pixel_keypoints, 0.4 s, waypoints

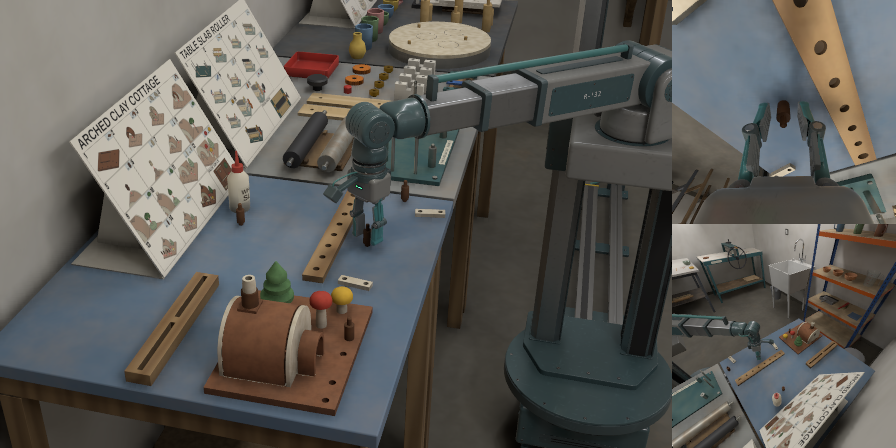R 62 16 1755, 0 86 51, -70 -36 61, 36. Base. Camera 942, 0 -86 -51

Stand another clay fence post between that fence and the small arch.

R532430500534514506526508494
